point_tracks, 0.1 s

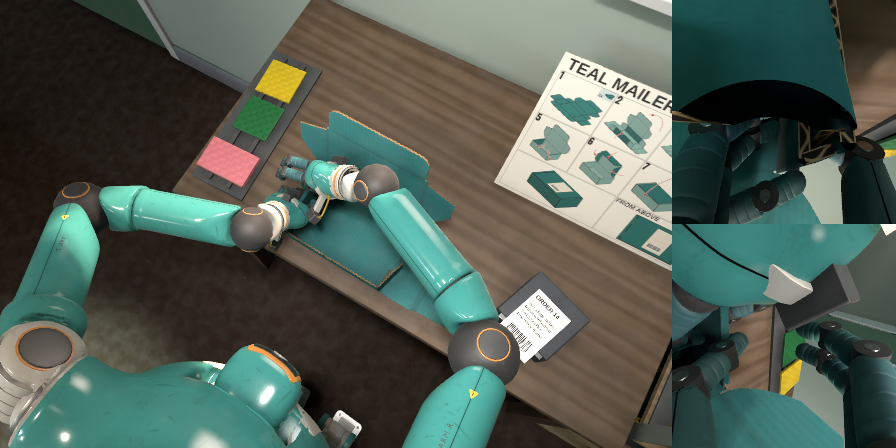R -81 -93 1010, -62 -14 77, -68 -39 -62, 41, tips 0 -40 149, 12 18 147, -12 17 147. L -52 -56 1080, 38 -28 88, -86 -46 23, 3, tips 0 13 145, 12 -7 144, -12 -8 144. Base. Camera 1042, -8 -31 -95
0: (331.1, 179.9, 0.917)
1: (304.2, 181.7, 1.029)
2: (281.2, 167.7, 0.991)
3: (0.000, -0.040, 0.149)
4: (0.012, 0.018, 0.147)
5: (-0.012, 0.017, 0.147)
10: (282.6, 211.1, 0.975)
11: (305.1, 193.6, 1.083)
12: (314.7, 198.6, 1.078)
13: (0.000, 0.013, 0.145)
14: (0.012, -0.007, 0.144)
15: (-0.012, -0.008, 0.144)
base: (0.000, 0.000, 0.000)

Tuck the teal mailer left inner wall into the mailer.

0: (332.2, 179.5, 0.916)
1: (306.4, 182.3, 1.029)
2: (280.9, 166.6, 0.988)
3: (0.000, -0.045, 0.149)
5: (-0.012, 0.018, 0.147)
10: (281.6, 210.7, 0.974)
11: (304.5, 193.4, 1.082)
12: (312.8, 197.7, 1.078)
13: (0.000, -0.010, 0.132)
14: (0.012, 0.007, 0.138)
15: (-0.012, 0.010, 0.136)
base: (0.000, 0.000, 0.001)
